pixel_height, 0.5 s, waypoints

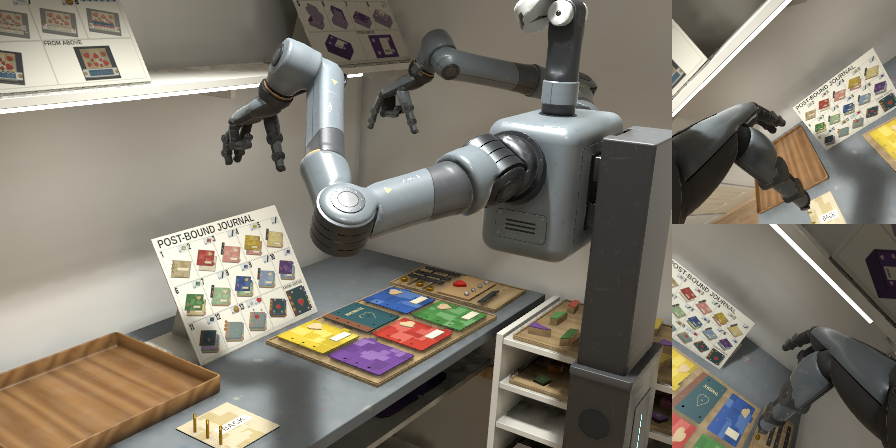R 150 313 2010, 0 100 0, -81 0 58, 71, tips 17 -13 122, 29 105 124, 6 44 75, -13 40 67. L -145 316 1550, 0 100 0, 82 0 -58, 96, tips 17 13 122, 29 -106 123, 6 -107 125, -13 -40 67. Base. Camera 806, 1 27 96, 100 -3 0

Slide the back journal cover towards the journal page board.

R393125493500500500499t500500500i500500500m500500500r500500500 L255160490500500500500t500500500r500500500 B516501578
